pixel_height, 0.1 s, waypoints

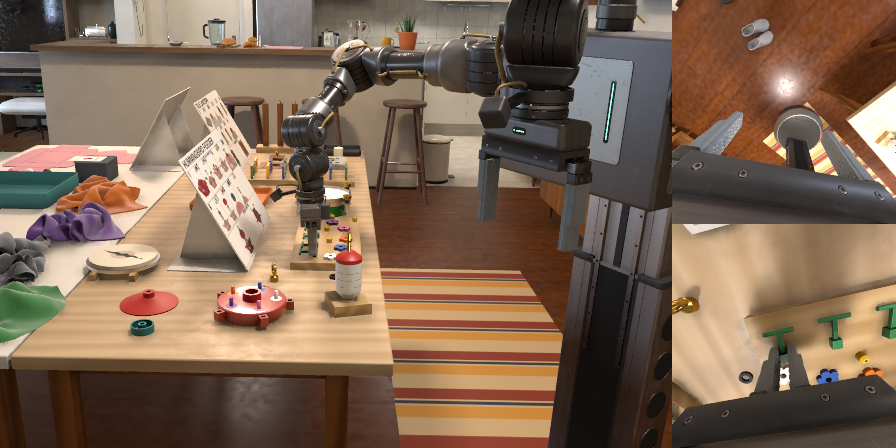R -46 557 1525, 5 100 0, 1 0 100, 12. L 216 228 717, 0 100 0, -52 0 85, 110. Base. Camera 597, 0 31 95, 100 -2 0

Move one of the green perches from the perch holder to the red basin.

R310237069500500500488 L525223369500500500500 B500500501
